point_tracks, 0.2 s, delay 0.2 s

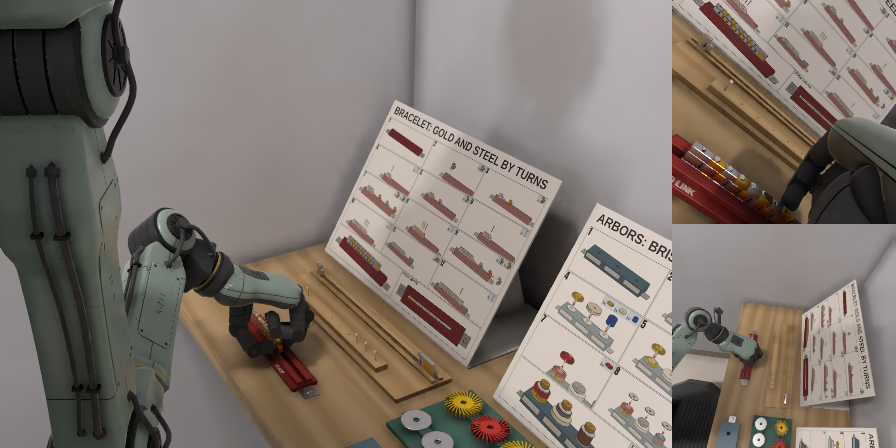R -82 188 1275, 19 91 38, 91 -30 27, 4, tips 21 40 129, 24 72 131, 9 53 78, -13 51 69. Camera 756, -2 -89 -45
0: (262.2, 278.0, 1.230)
1: (272.4, 352.3, 1.271)
2: (287.4, 346.8, 1.278)
3: (0.021, 0.040, 0.129)
4: (0.024, 0.072, 0.131)
5: (0.009, 0.053, 0.078)
6: (-0.013, 0.051, 0.069)

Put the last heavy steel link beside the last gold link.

0: (267.4, 251.5, 1.237)
1: (276.5, 326.4, 1.278)
2: (291.0, 321.3, 1.285)
3: (0.022, 0.040, 0.129)
4: (0.023, 0.072, 0.131)
5: (0.008, 0.052, 0.088)
6: (-0.013, 0.049, 0.079)
